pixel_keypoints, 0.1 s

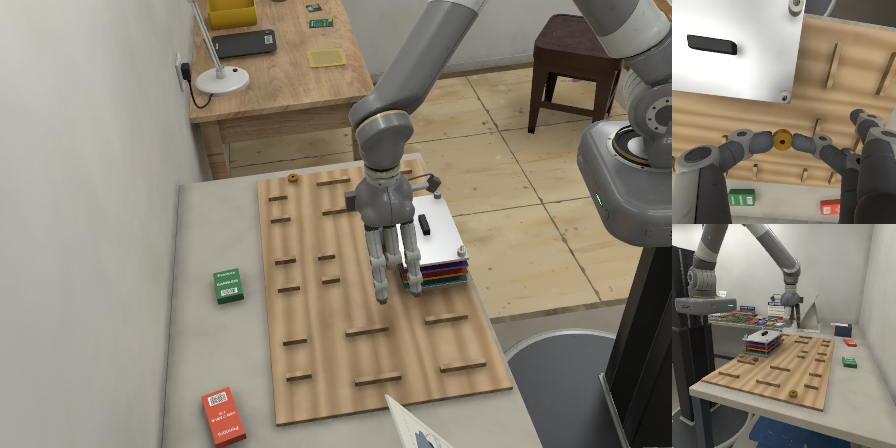R 88 55 1234, 6 77 64, 21 62 -76, 19, tips 0 -24 157, 30 95 176, 0 18 159, -30 94 176. Base. Camera 966, -7 -76 -65

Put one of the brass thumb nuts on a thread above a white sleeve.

R554460498551531493559543503t500504499i500500500m500494497r500500500 B500500500
